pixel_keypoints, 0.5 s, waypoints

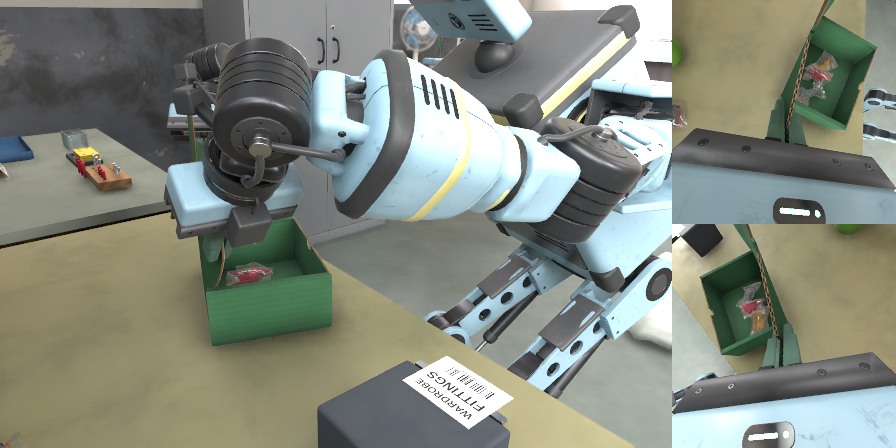R -205 -73 789, 2 92 -40, -100 1 -4, 2. L -123 24 537, -34 53 77, 84 -19 50, 2. Base. Camera 1143, 0 -93 -37

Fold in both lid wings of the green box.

R382331497375429497364428500 L420425518394527504379534506 B500500500
